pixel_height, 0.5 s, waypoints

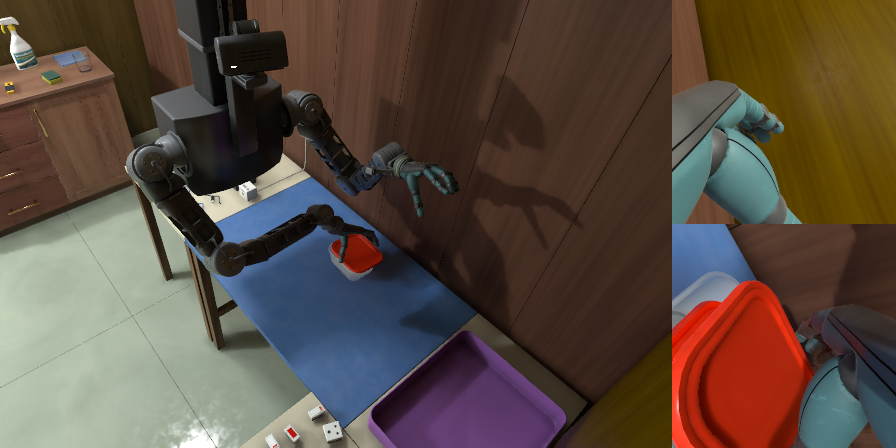R 149 1222 1088, 34 84 -42, 79 -1 61, 96, tips 16 -27 115, 21 122 114, 4 121 116, -13 116 116. L 286 755 852, 34 38 -86, -35 90 26, 96, tips 15 12 123, 21 -106 124, 4 -106 125, -13 -107 122. Base. Camera 1312, 4 70 71, 100 -6 0

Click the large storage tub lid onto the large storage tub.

R354252078501499501500t499500500i500497501m500500500r500500500 L432201557 B500500500
